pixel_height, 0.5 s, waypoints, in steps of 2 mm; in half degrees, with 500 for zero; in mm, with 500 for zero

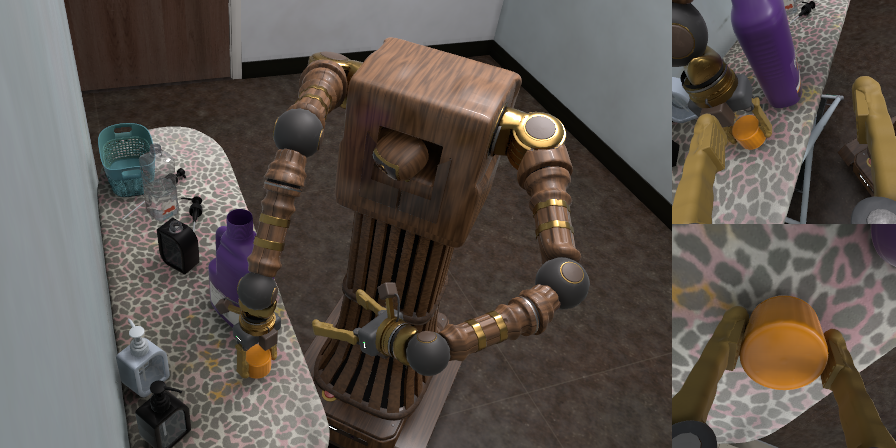R -68 1123 840, 0 100 0, 73 0 68, 56. L 88 950 829, -66 34 67, 71 0 70, 100. Camera 1858, 6 66 75, 100 -8 0

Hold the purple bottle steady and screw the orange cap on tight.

R254289464501460500490 L329307453500500500500
